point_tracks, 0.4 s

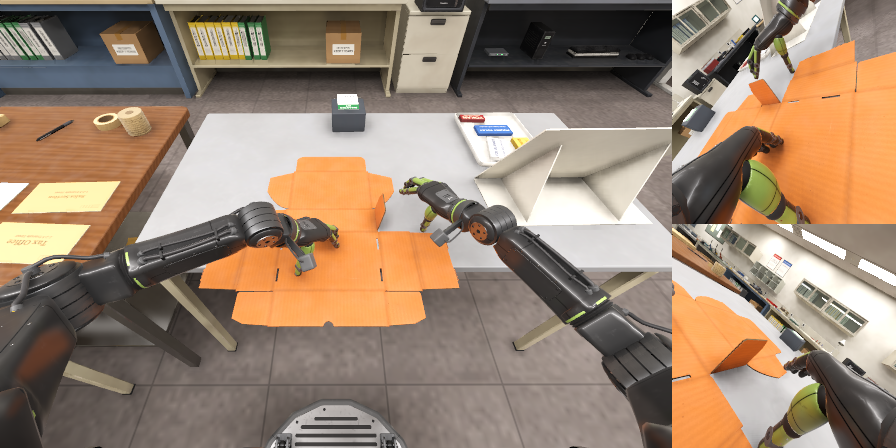R 205 -41 739, -21 24 95, -41 -90 14, 96, tips 15 -11 123, 21 102 125, 4 106 125, -12 106 121, -28 104 102. L -44 79 674, 0 64 77, -72 53 -44, 96, tips 15 12 123, 21 -106 124, 5 -110 124, -13 -107 122, -28 -103 103. Base. Head 0 50. Camera 1364, 0 -64 -77
0: (438.5, 191.9, 0.626)
1: (422.7, 227.5, 0.732)
2: (403.1, 188.0, 0.747)
3: (0.015, -0.011, 0.123)
4: (0.021, 0.102, 0.125)
5: (0.004, 0.106, 0.125)
6: (-0.012, 0.106, 0.121)
7: (-0.028, 0.104, 0.102)
10: (313.6, 224.0, 0.582)
11: (297.7, 270.4, 0.649)
12: (334.0, 242.1, 0.700)
13: (0.015, 0.012, 0.123)
14: (0.021, -0.106, 0.124)
15: (0.005, -0.110, 0.124)
16: (-0.013, -0.107, 0.122)
17: (-0.028, -0.103, 0.103)
base: (0.000, 0.000, 0.000)
head: (0.000, 0.874)

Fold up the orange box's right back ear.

0: (443.7, 181.6, 0.580)
1: (425.1, 220.4, 0.687)
2: (404.1, 178.4, 0.700)
3: (0.016, -0.014, 0.122)
4: (0.021, 0.106, 0.124)
6: (-0.012, 0.107, 0.121)
10: (305.6, 219.7, 0.575)
11: (288.9, 266.4, 0.642)
12: (328.0, 240.1, 0.691)
14: (0.021, -0.105, 0.124)
15: (0.004, -0.105, 0.126)
16: (-0.012, -0.107, 0.122)
17: (-0.028, -0.105, 0.102)
head: (0.002, 0.873)
